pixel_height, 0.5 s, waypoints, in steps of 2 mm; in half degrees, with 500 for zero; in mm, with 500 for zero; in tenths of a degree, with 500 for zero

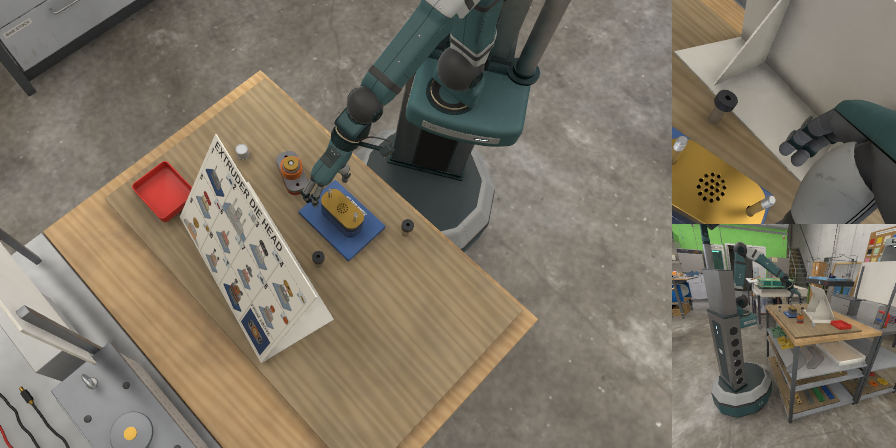R 1 1199 599, 3 100 -4, -77 0 -63, 78, tips 15 0 124, 21 94 126, 4 93 125. Base. Camera 2137, 1 92 39, 100 -1 0

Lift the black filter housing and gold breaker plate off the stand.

R342201461500491500501i500500500m500500500 B500500500
